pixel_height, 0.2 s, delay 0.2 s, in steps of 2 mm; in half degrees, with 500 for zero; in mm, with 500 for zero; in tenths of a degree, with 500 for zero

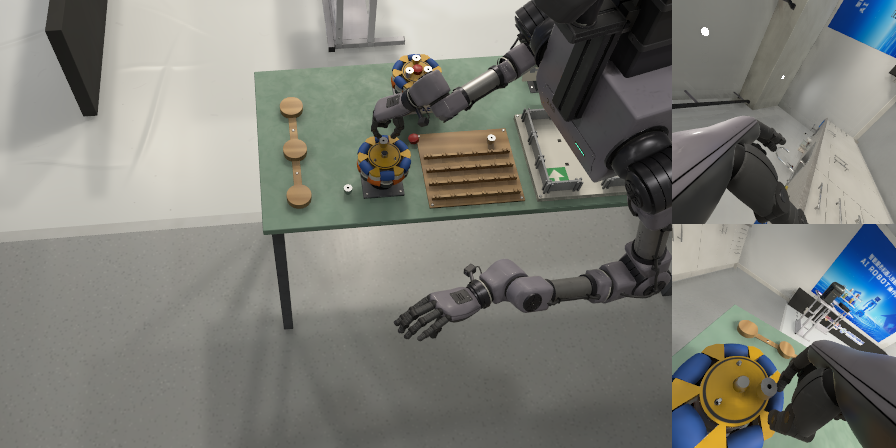R 158 1605 1251, 0 100 0, -99 0 12, 13, tips 15 25 124, 22 63 125, 5 43 74, -11 41 66, -27 38 59. L 196 1461 606, -59 65 -48, 69 71 12, 96, tips 15 12 123, 26 -105 124, 5 -106 125, -16 -106 122, -40 -102 103. Base. Camera 2556, 1 86 51, 100 -1 0

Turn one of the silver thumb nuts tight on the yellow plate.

R379140476500501500502t500500500i500504501m500500499r500500499l500500499 L417328548500500500500 B500500500
